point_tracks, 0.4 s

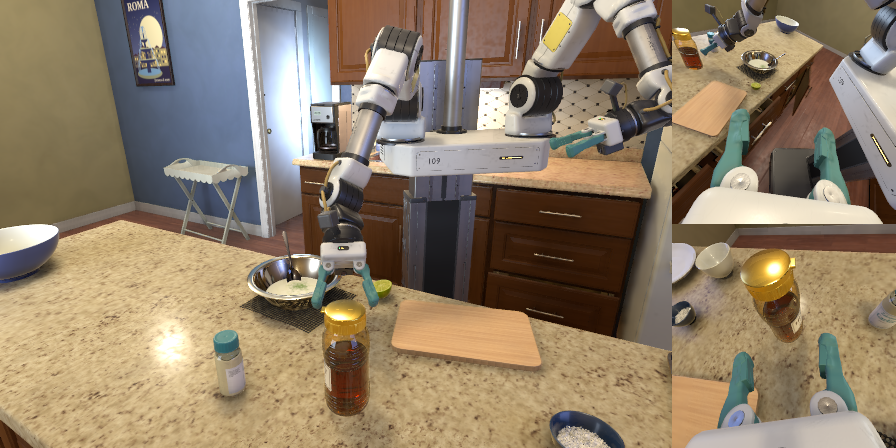R 14 117 642, 2 84 -54, -100 3 1, 72. L 461 -157 833, -90 35 24, 12 -34 93, 72. Camera 442, -3 -94 -33
0: (341.6, 232.2, 0.707)
1: (373.6, 297.1, 0.642)
2: (314.6, 298.9, 0.642)
10: (627.1, 120.7, 0.804)
11: (554.6, 141.6, 0.876)
12: (572.8, 149.2, 0.790)

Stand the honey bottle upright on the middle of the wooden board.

0: (341.8, 244.8, 0.694)
1: (374.5, 312.3, 0.629)
2: (314.2, 314.2, 0.630)
10: (627.3, 121.0, 0.804)
11: (554.8, 141.9, 0.876)
12: (573.0, 149.4, 0.791)
